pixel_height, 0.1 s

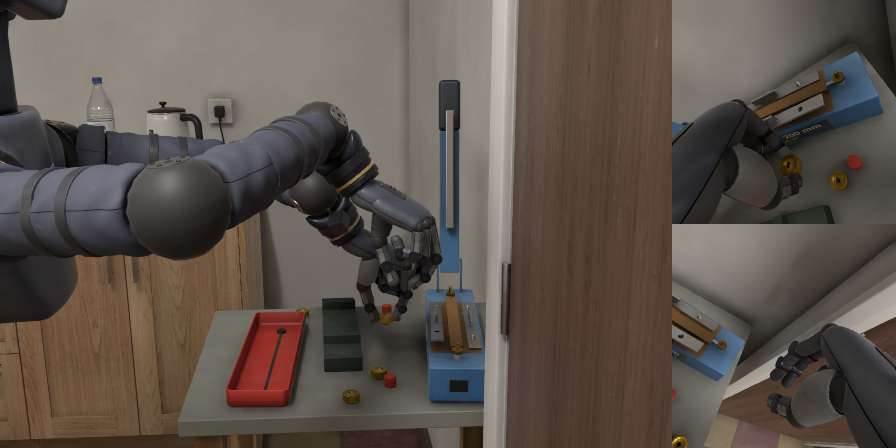R 81 323 1005, 0 100 0, 99 0 -10, 11, tips 15 34 125, 23 59 125, 7 60 126, -10 40 66, -21 39 60. L 67 430 1155, 0 100 -1, -99 0 -17, 9, tips 15 -29 124, 15 -61 126, 6 -45 62, -10 -43 56, -22 -42 51. Base. Camera 525, -1 24 97, 100 2 0

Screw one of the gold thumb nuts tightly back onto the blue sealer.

R403275202500500500499t500500500i500499500m500500500r500500499l500500500 L413300102500484501491t502485496i502514496m500500500r500500500l500500500 B500500500
